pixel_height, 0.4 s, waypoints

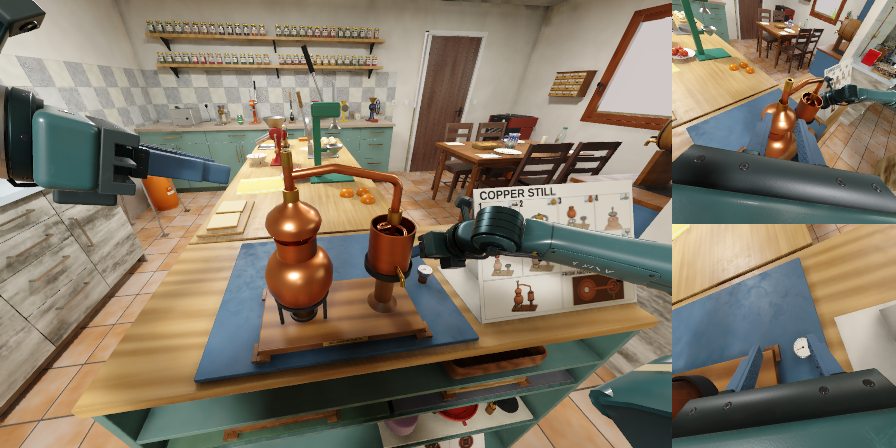R 213 345 434, -18 74 64, 98 13 13, 62. L -146 81 257, 62 40 68, 74 0 -67, 33. Base. Head -17 31. Camera 457, 0 51 86, 100 0 0

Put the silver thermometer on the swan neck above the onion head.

R427263093513514488500 L208168377 B500500500
